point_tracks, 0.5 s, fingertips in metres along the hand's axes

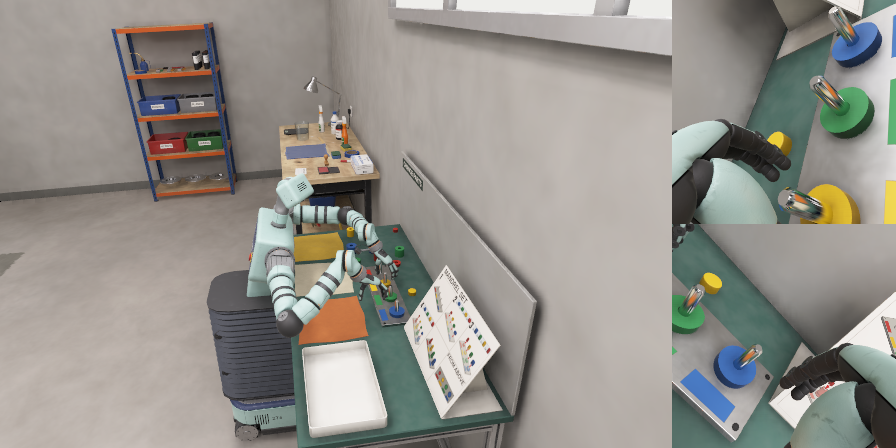R 136 273 1664, 4 89 45, 99 -9 8, 74, tips 12 -4 105, 18 82 106, 3 83 105. L 213 218 1913, 5 89 45, -83 -21 51, 61, tips 13 -3 105, 18 -76 105, 3 -76 105. Base. Camera 1131, -4 -89 -45
0: (371.2, 268.9, 1.610)
1: (358.9, 297.2, 1.660)
2: (383.7, 294.7, 1.668)
3 thumb: (0.012, -0.004, 0.105)
4 index: (0.018, 0.082, 0.106)
5 middle: (0.003, 0.083, 0.105)
10: (384.3, 249.6, 1.858)
11: (376.1, 271.1, 1.933)
12: (392.8, 276.2, 1.892)
13 thumb: (0.013, -0.003, 0.105)
14 index: (0.018, -0.076, 0.105)
15 middle: (0.003, -0.076, 0.105)
base: (0.000, 0.000, 0.000)

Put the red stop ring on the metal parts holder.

0: (371.2, 268.8, 1.610)
1: (358.8, 297.2, 1.660)
2: (383.7, 294.7, 1.668)
5 middle: (0.003, 0.082, 0.105)
10: (388.5, 232.2, 1.893)
11: (379.6, 254.4, 1.965)
12: (396.9, 258.3, 1.930)
13 thumb: (0.013, -0.002, 0.105)
15 middle: (0.004, -0.076, 0.105)
